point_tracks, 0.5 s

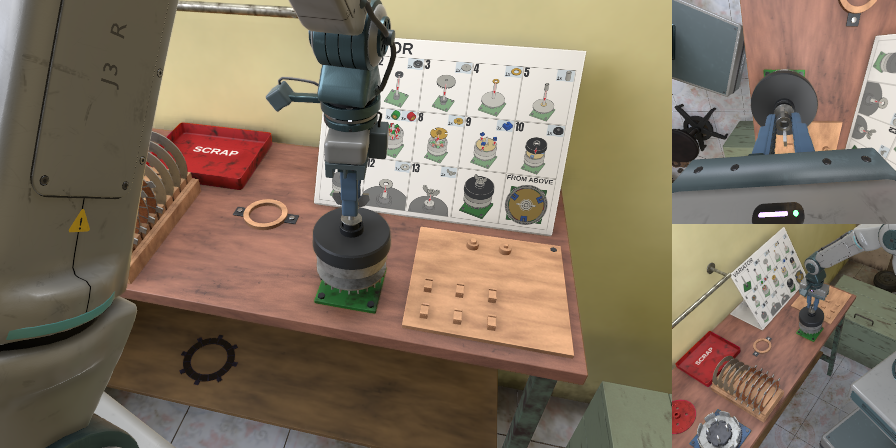R 21 -32 687, 3 77 64, 15 -64 76, 19. Camera 578, -2 -77 -64
0: (349.7, 119.3, 0.610)
1: (348.5, 208.5, 0.672)
2: (352.3, 190.9, 0.702)

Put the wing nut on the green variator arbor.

0: (349.7, 129.9, 0.620)
1: (349.0, 214.7, 0.685)
2: (351.8, 201.2, 0.708)
